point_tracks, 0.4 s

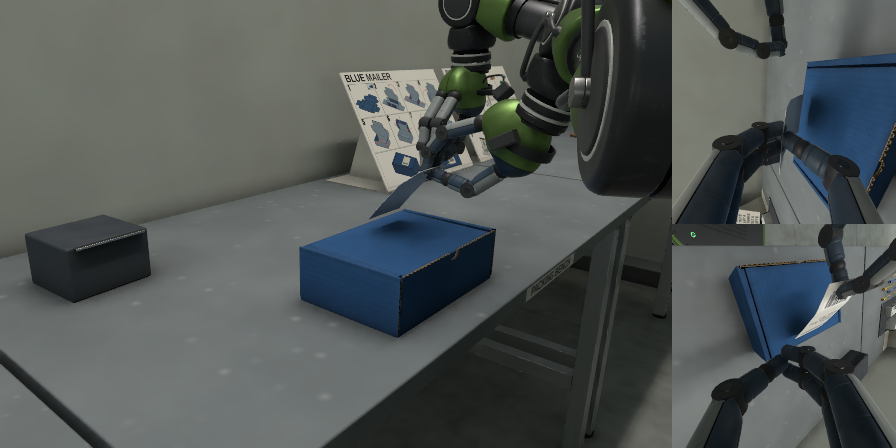R 149 -100 840, -42 90 -11, -62 -37 -69, 0, tips 0 -4 145, 12 6 146, -12 4 147. L 130 -72 723, -68 25 69, 34 94 -1, 0, tips 0 5 144, 12 -6 146, -12 -6 146. Base. Camera 317, 1 -95 -30
0: (464.7, 87.4, 0.853)
1: (436.7, 159.6, 0.847)
2: (430.2, 153.6, 0.833)
3: (0.000, -0.004, 0.145)
4: (0.012, 0.006, 0.146)
5: (-0.012, 0.004, 0.147)
10: (518.3, 134.9, 0.640)
11: (437.1, 175.3, 0.722)
12: (431.9, 160.8, 0.723)
13: (0.000, 0.005, 0.144)
14: (0.012, -0.006, 0.146)
15: (-0.012, -0.006, 0.146)
base: (0.000, 0.000, 0.000)

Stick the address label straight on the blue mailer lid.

0: (465.6, 87.0, 0.852)
1: (437.5, 159.3, 0.846)
2: (430.9, 153.1, 0.832)
3: (0.000, -0.002, 0.144)
4: (0.012, 0.005, 0.146)
5: (-0.012, 0.002, 0.146)
10: (519.5, 134.4, 0.639)
11: (438.0, 174.9, 0.721)
12: (432.8, 160.4, 0.722)
13: (0.000, -0.017, 0.131)
14: (0.012, 0.017, 0.133)
15: (-0.012, 0.017, 0.132)
